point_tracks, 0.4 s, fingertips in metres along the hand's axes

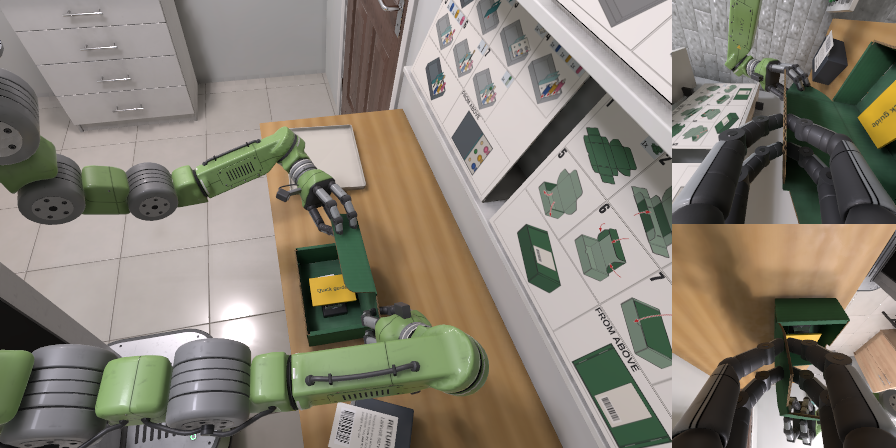R 83 186 749, -27 4 96, -95 14 -27, 0, tips 18 -5 146, 18 8 146, -18 7 146, -18 -6 145. L 17 8 808, 54 74 -40, -25 60 76, 0, tips 18 6 145, 18 -6 146, -18 -6 145, -18 7 146. Base. Camera 862, 4 -59 -81
0: (405.7, 335.3, 0.634)
1: (383.0, 319.2, 0.752)
2: (373.3, 321.4, 0.747)
3 thumb: (0.018, -0.005, 0.146)
4 index: (0.018, 0.008, 0.146)
5 middle: (-0.018, 0.007, 0.146)
6 ring: (-0.018, -0.006, 0.145)
10: (313.2, 186.1, 0.857)
11: (341.9, 229.6, 0.816)
12: (344.5, 223.9, 0.801)
13 thumb: (0.018, 0.006, 0.145)
14 index: (0.018, -0.006, 0.146)
15 middle: (-0.018, -0.006, 0.145)
16 ring: (-0.018, 0.007, 0.146)
base: (0.000, 0.000, 0.000)

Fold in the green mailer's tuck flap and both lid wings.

0: (406.3, 335.6, 0.633)
1: (383.3, 319.4, 0.751)
2: (373.6, 321.6, 0.746)
3 thumb: (0.018, 0.021, 0.129)
4 index: (0.018, -0.029, 0.120)
5 middle: (-0.018, -0.029, 0.121)
6 ring: (-0.018, 0.027, 0.122)
10: (313.9, 198.7, 0.894)
11: (344.1, 234.0, 0.833)
12: (341.7, 229.3, 0.817)
13 thumb: (0.018, -0.019, 0.130)
14 index: (0.018, 0.031, 0.120)
15 middle: (-0.018, 0.029, 0.121)
16 ring: (-0.018, -0.029, 0.121)
